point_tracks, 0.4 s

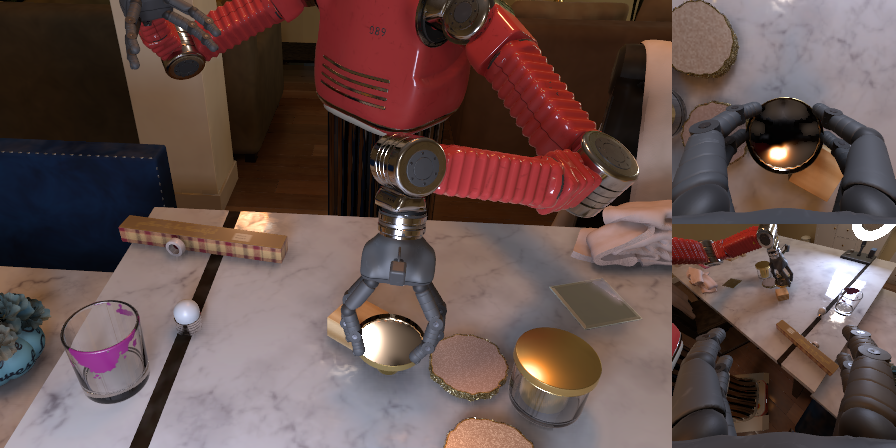R -281 -310 984, 52 81 -26, -80 35 -49, 126, tips 18 -74 147, 18 74 147, -18 74 147, -18 -74 147. L 72 156 739, -6 97 24, -99 -10 13, 56, tips 18 39 147, 18 -33 146, -18 -51 147, -18 54 146. Camera 610, 1 -82 -57
0: (144.0, -3.6, 1.016)
1: (211.7, 36.9, 1.020)
2: (133.0, 53.5, 0.948)
3: (0.018, -0.074, 0.147)
4: (0.018, 0.074, 0.147)
5: (-0.018, 0.074, 0.147)
6: (-0.018, -0.074, 0.147)
10: (397.9, 254.5, 0.710)
11: (360.9, 338.5, 0.744)
12: (418.9, 345.8, 0.734)
13: (0.018, 0.039, 0.147)
14: (0.018, -0.033, 0.146)
15: (-0.018, -0.051, 0.147)
16: (-0.018, 0.054, 0.146)

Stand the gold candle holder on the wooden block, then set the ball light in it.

10: (397.8, 254.5, 0.710)
11: (351.1, 337.3, 0.746)
12: (428.8, 347.0, 0.732)
13: (0.018, 0.046, 0.146)
14: (0.018, -0.052, 0.146)
15: (-0.018, -0.043, 0.147)
16: (-0.018, 0.042, 0.146)
